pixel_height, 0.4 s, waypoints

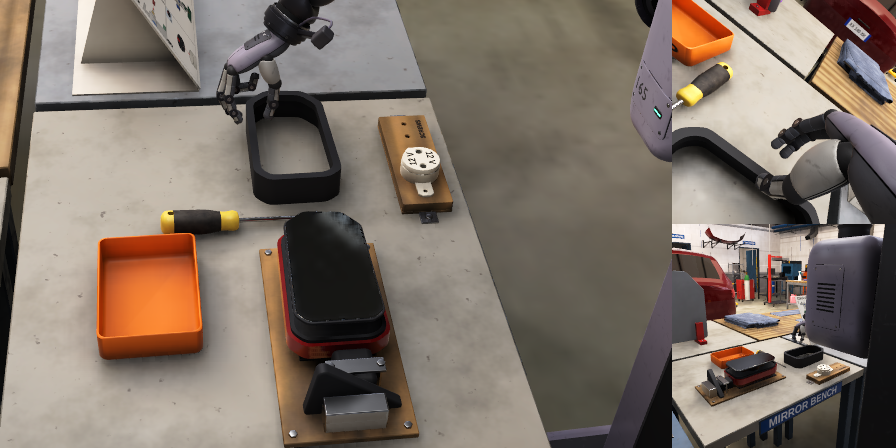R -65 886 1213, 8 96 -25, -99 6 -11, 28, tips 13 19 105, 20 60 106, 5 60 105, -8 34 55. Base. Camera 969, 4 67 74, 100 -6 0

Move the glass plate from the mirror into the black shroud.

R258117092500500500524t500485500i500515500m500515500r500500500 B499500500
